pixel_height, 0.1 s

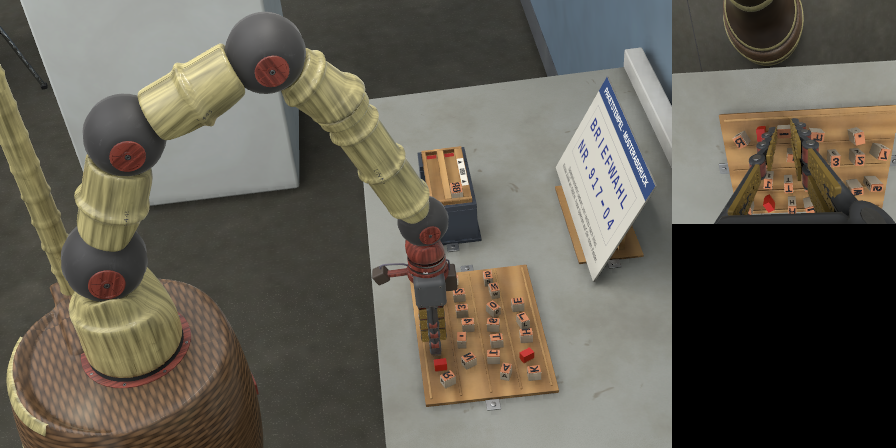R 3 1345 1249, 0 100 0, -2 0 100, 21. Camera 1385, -8 64 76, 99 13 0

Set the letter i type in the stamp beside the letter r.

R433327062500500500492
